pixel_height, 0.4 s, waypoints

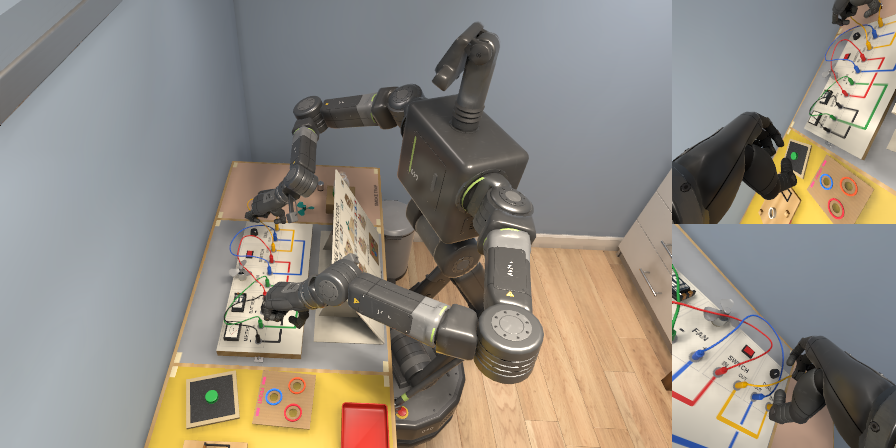R -172 990 993, -1 97 23, -100 -2 1, 24, tips 16 19 107, 16 75 107, 6 43 75, -10 40 66, -21 39 60. L -84 868 571, -15 98 -14, 86 6 -50, 9, tips 18 -30 106, 18 -64 108, 6 -44 74, -10 -40 66, -21 -39 59. Base. Camera 1118, 2 70 71, 100 -4 0

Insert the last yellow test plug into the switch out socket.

R262195229483504497499t500500500i500500500m500500501r500500500l500500500 L283319250500500500501t500500500i500500500m500500501r500500500l500500500 B500500500
